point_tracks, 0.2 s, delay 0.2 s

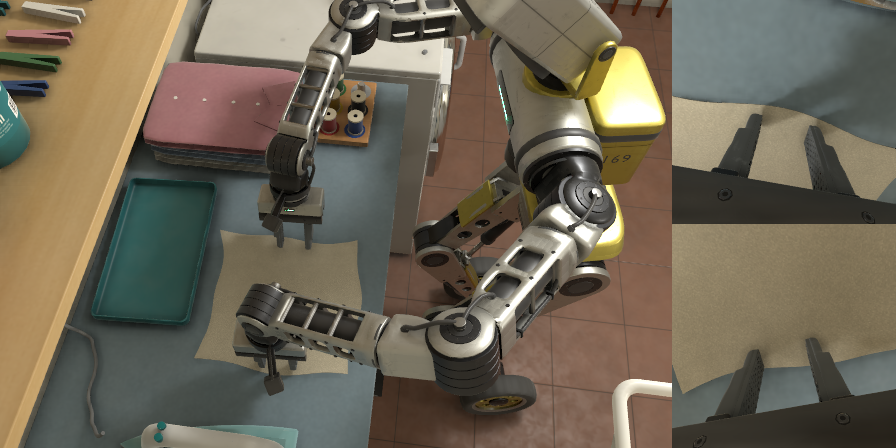R -77 31 1234, 1 68 73, -100 -7 7, 41. L -98 230 1113, 2 52 85, -100 -6 7, 42. Base. Camera 1089, -2 -52 -85
0: (289.9, 193.6, 1.146)
1: (309.8, 240.8, 1.232)
2: (277.2, 238.6, 1.236)
10: (268.9, 332.8, 1.011)
11: (258.5, 358.7, 1.115)
12: (294.9, 361.5, 1.111)
base: (0.000, 0.000, 0.000)

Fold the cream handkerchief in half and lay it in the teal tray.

0: (290.5, 197.1, 1.155)
1: (310.2, 243.8, 1.241)
2: (277.8, 241.6, 1.245)
10: (269.7, 335.3, 1.020)
11: (259.2, 360.7, 1.125)
12: (295.3, 363.6, 1.120)
